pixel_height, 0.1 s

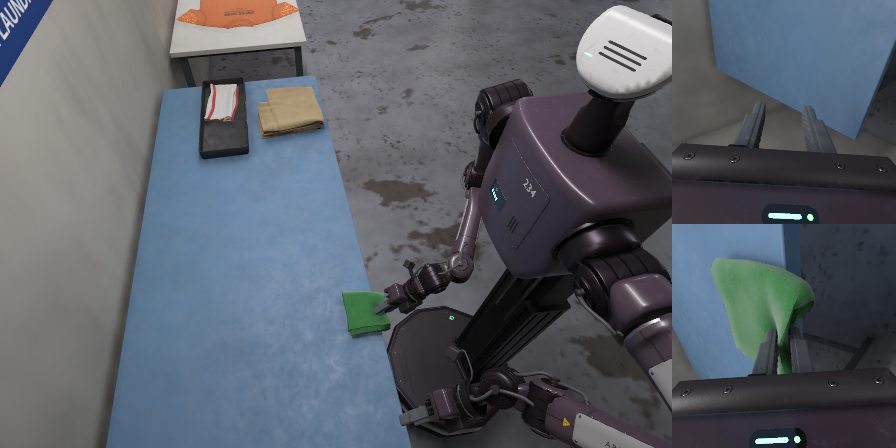R 135 1086 491, -65 75 -12, 74 66 13, 13. L 159 878 156, -70 71 -13, 69 71 13, 40. Base. Camera 1105, 0 80 60, 100 0 0

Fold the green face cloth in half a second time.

R378310018500500501494 L411418227 B500500500
